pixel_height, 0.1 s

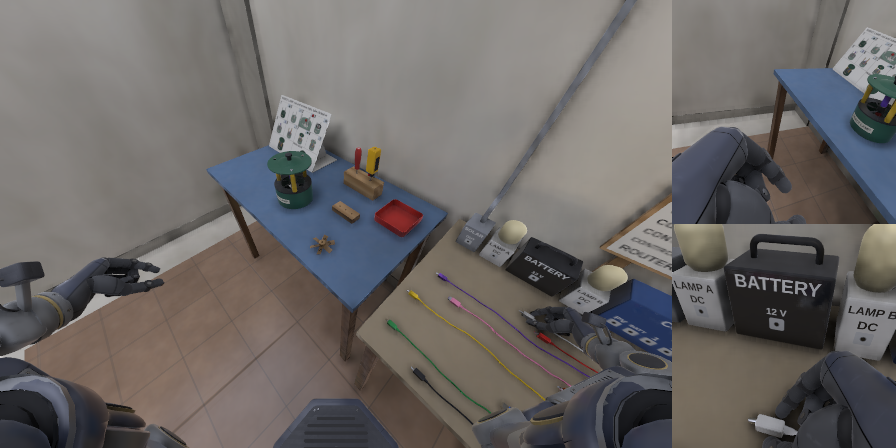R 575 656 257, -39 82 42, 74 0 68, 9, tips 15 30 125, 16 64 126, 6 44 74, -10 40 67, -22 39 60. L -382 412 249, 56 70 45, 62 0 -78, 12, tips 15 -27 124, 15 -65 126, 6 -44 74, -10 -40 66, -21 -39 59. Base. Head 0 46. Camera 673, 0 72 70, 100 0 0

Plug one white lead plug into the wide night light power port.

R533317015500500500499t500500500i500500500m500500500r500500500l501500500 L153275261500500500499t500500500i500500499m500500500r500500500l500500501 B500500500
